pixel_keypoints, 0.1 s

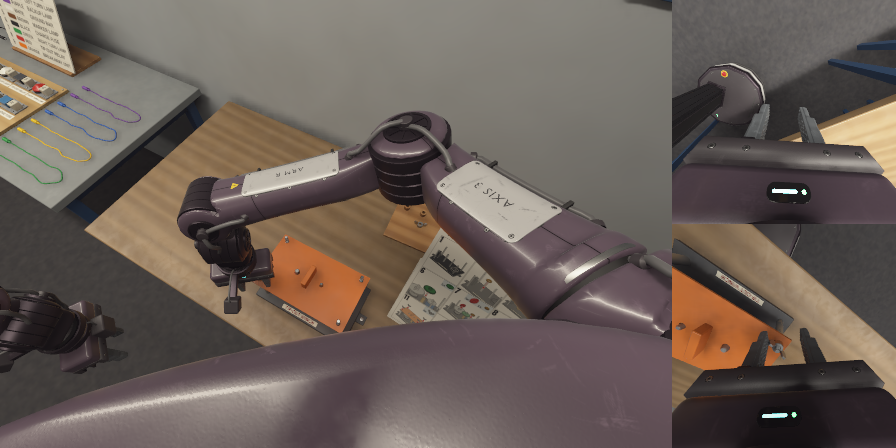R -181 133 661, -1 50 87, -98 16 -10, 45. L -450 247 610, 0 50 87, -48 -76 44, 41. Base. Head -10 60. Camera 1613, 0 -50 -87

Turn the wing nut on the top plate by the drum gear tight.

R395563491425590491398597493 L237663499 B500500500
